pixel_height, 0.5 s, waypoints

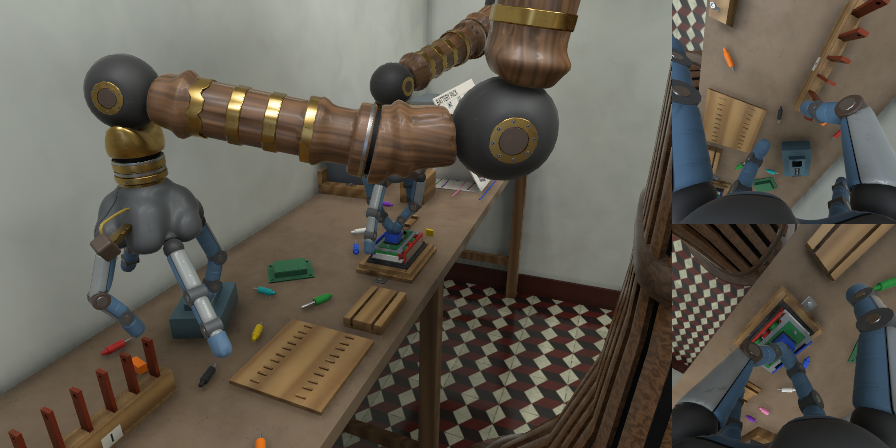R 96 419 983, 0 100 0, -88 0 48, 0, tips 0 -7 178, 116 0 177, 0 5 178, -115 0 177. L -239 355 584, 0 100 1, -76 0 -65, 71, tips 0 45 179, 146 0 158, 0 -45 179, -144 0 160. Base. Camera 513, -2 39 92, 100 5 0

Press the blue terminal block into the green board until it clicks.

R397210118500485500500t500504494i517500491m500491490r483500491 L168309158500500500501t500500500i500500500m500499500r497500497 B500500500
